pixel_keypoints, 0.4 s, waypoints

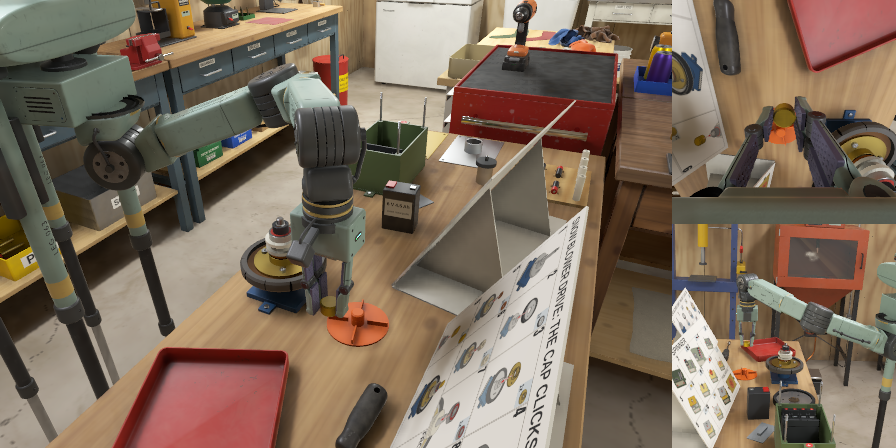R -9 108 691, 1 85 53, -90 -23 38, 26. Base. Camera 570, -2 -85 -53

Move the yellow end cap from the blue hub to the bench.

R496583550504682551492675537 B500500500
